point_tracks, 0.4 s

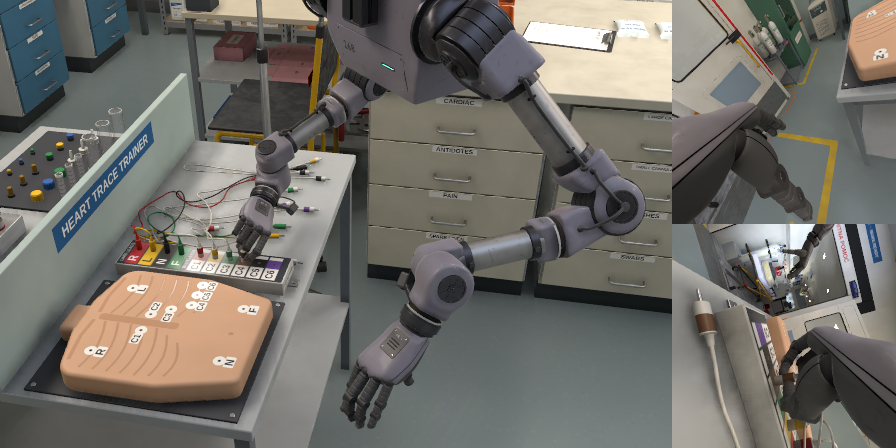R -208 76 1679, -53 85 3, 26 19 -95, 0, tips 9 39 108, 22 57 112, 5 45 63, -12 44 55, -28 40 51. L 70 273 1211, 1 83 56, 83 -31 45, 96, tips 15 12 123, 26 -105 124, 5 -106 125, -16 -106 122, -40 -102 103. Base. Camera 1044, -1 -83 -56
0: (269.5, 211.4, 1.675)
1: (240.6, 256.3, 1.688)
2: (241.9, 258.4, 1.669)
3: (0.009, 0.039, 0.108)
4: (0.022, 0.057, 0.112)
5: (0.005, 0.045, 0.063)
6: (-0.012, 0.044, 0.055)
7: (-0.028, 0.040, 0.051)
10: (380.5, 337.5, 1.144)
11: (407.1, 378.7, 1.237)
12: (348.5, 408.6, 1.185)
13: (0.015, 0.012, 0.123)
14: (0.026, -0.105, 0.124)
15: (0.005, -0.106, 0.125)
16: (-0.016, -0.106, 0.122)
17: (-0.040, -0.102, 0.103)
base: (0.000, 0.000, 0.000)

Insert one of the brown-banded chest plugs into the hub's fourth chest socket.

0: (269.5, 212.1, 1.677)
1: (240.8, 257.0, 1.691)
2: (242.1, 259.2, 1.672)
3: (0.020, 0.064, 0.091)
4: (0.020, 0.028, 0.087)
5: (0.005, 0.044, 0.063)
6: (-0.012, 0.043, 0.056)
7: (-0.027, 0.040, 0.051)
10: (380.9, 337.0, 1.146)
11: (407.5, 378.2, 1.239)
12: (349.0, 408.1, 1.186)
